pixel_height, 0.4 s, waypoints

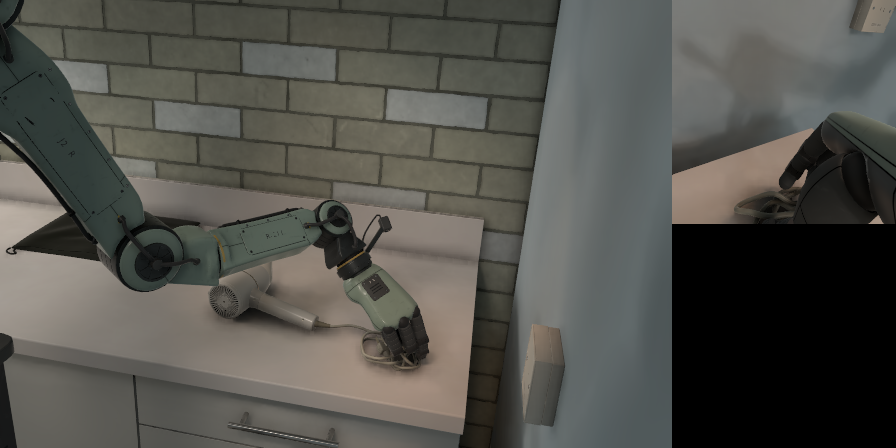R 163 640 1047, 38 90 20, 45 0 -89, 21, tips 19 28 149, 20 84 150, 8 52 90, -14 48 80. Camera 671, 2 37 93, 100 -4 0

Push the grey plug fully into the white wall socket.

R410341034507500504511t500491500i500508500m500500500r500500499
